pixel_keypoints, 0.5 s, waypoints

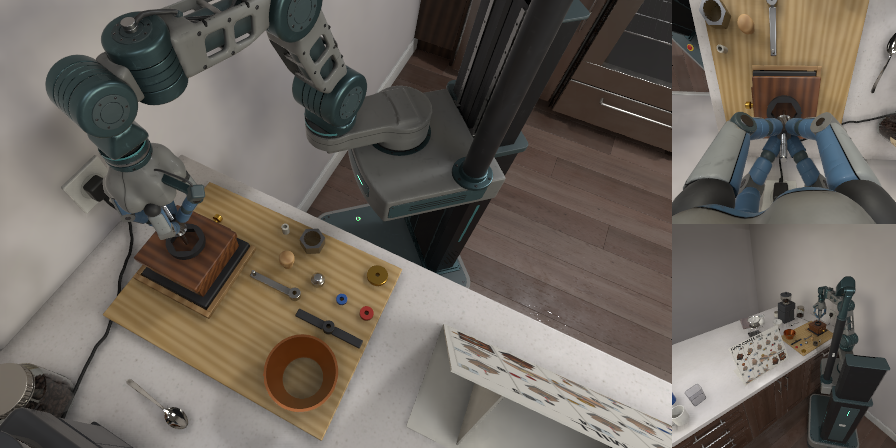R -270 -11 705, 0 50 87, -95 27 -16, 13, tips 0 -16 157, 16 0 157, 0 16 157, -15 0 158. Base. Camera 1699, 1 -50 -87

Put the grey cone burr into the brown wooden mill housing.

R321454570351510558339514561t500509495i480501489m500483491r519501490 B500500500
